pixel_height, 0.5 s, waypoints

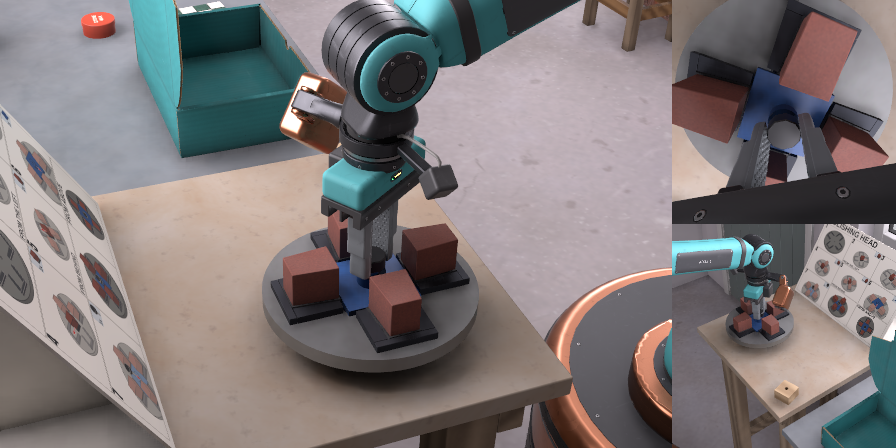R 43 641 836, 0 100 0, -59 0 -81, 28. Camera 725, 1 58 81, 100 -1 0

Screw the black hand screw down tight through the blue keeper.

R371254085500562500473
